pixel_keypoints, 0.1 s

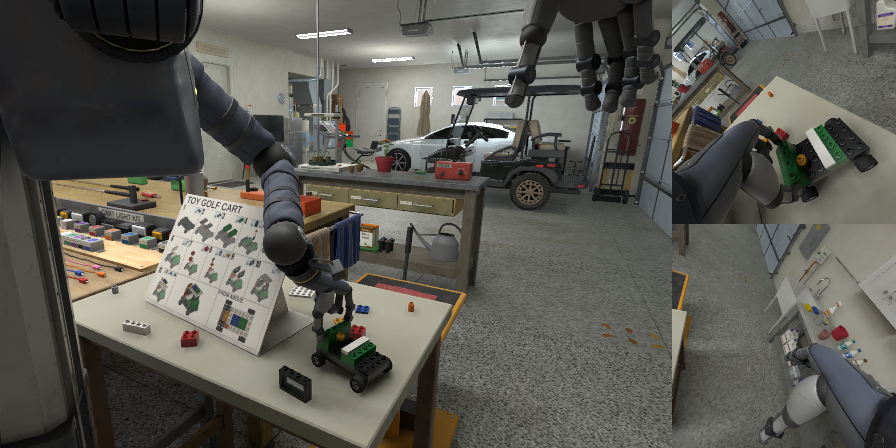R 218 -124 381, -1 97 25, 92 -9 39, 96, tips 15 -12 123, 21 106 124, 4 106 125, -13 107 122, -28 104 102. L -4 204 766, -1 97 25, -68 18 -71, 39, tips 14 -10 124, 15 -83 125, 7 -45 63, -10 -42 56, -22 -42 51. Base. Camera 458, 1 -97 -25

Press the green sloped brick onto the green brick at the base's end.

R742119500 L497569499485664496508645502t500502500i500498500r500500500l500500500 B500500500
